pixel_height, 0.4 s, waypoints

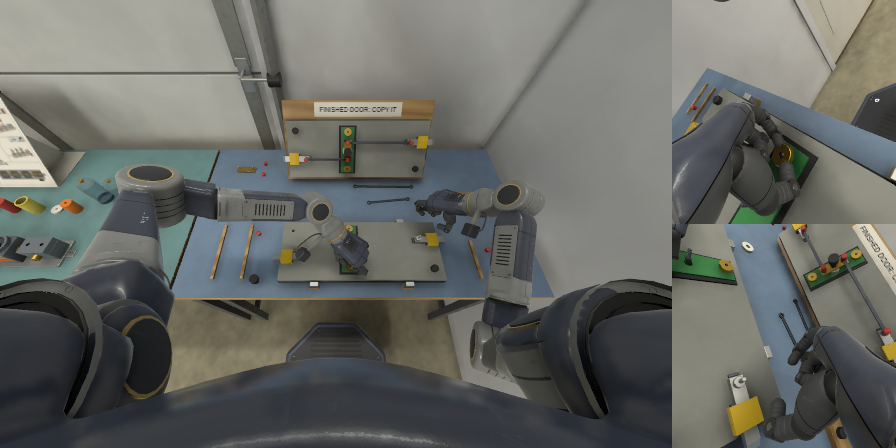R 277 582 342, 0 100 0, -70 0 71, 27, tips 16 18 107, 16 76 107, 7 44 74, -10 40 66, -21 39 59. L 41 649 226, 0 100 0, -86 0 51, 8, tips 18 -31 106, 19 -64 107, 6 -45 63, -10 -42 56, -22 -41 51. Base. Head 0 60. Camera 692, 0 87 50, 100 0 0

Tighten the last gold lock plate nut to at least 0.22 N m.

R429220109500500500499t499500499i500500500m500500500r500500500l500500500 L349267043500603500492t501487494i502515493m500499499r500498499l500499499 B500500500 E500499
